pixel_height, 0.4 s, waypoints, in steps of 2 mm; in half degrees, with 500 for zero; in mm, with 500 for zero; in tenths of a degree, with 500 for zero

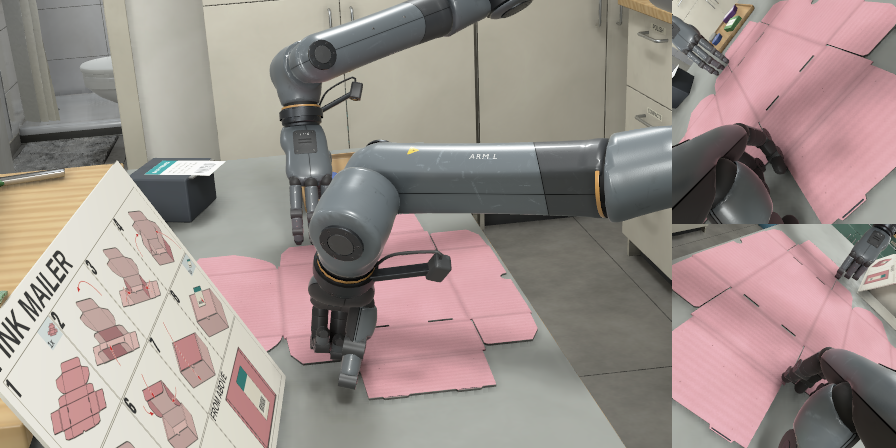R -62 511 1434, -3 97 24, 6 24 -97, 96, tips 17 -13 122, 29 106 123, 6 107 125, -18 107 121. L -27 535 960, -16 97 -18, 6 -17 -98, 25, tips 17 -18 108, 27 -75 110, 6 -44 75, -13 -40 66. Base. Camera 1321, -2 35 94, 100 7 0

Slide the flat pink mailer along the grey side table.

R338215404500501499500t500500500i500500500m500504499r500500500 L367383392499502500501t500500499i500500499m500501500r500500500 B500500500
